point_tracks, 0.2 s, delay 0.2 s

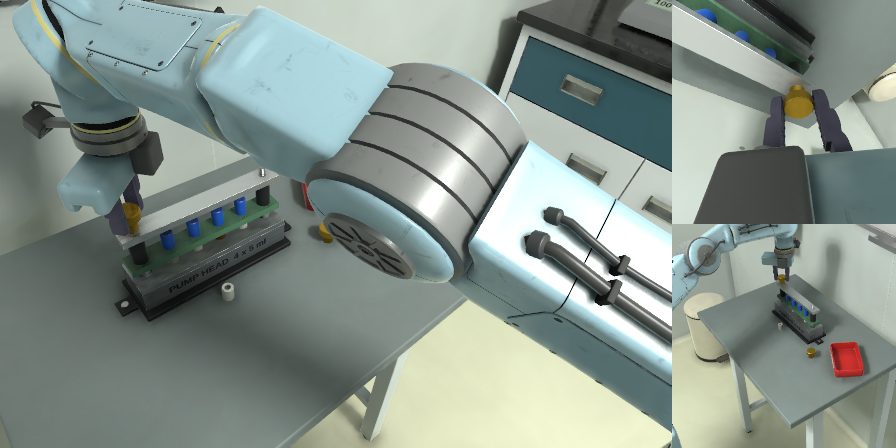R -235 -23 538, -8 72 69, -9 69 -72, 28. Camera 527, 8 -72 -69
0: (103.8, 111.2, 0.455)
1: (139.2, 189.8, 0.555)
2: (121.9, 217.5, 0.521)

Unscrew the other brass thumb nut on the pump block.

0: (91.0, 112.7, 0.451)
1: (112.4, 196.1, 0.544)
2: (128.1, 214.2, 0.525)
